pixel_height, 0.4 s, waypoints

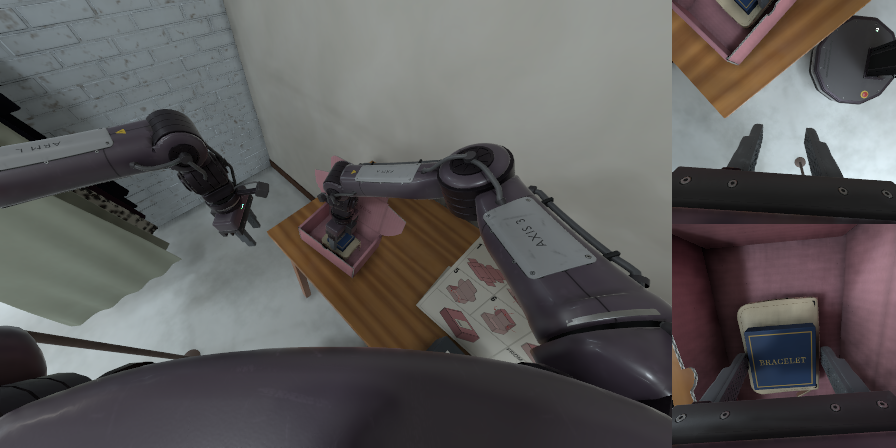R 21 667 405, 1 100 0, 63 0 78, 81. L -216 495 315, 14 99 -1, 0 -1 -100, 46. Base. Head 0 55. Camera 711, 0 82 57, 100 0 0

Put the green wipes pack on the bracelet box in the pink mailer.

R343230108499500501507 L252232215 B500500500 E499500
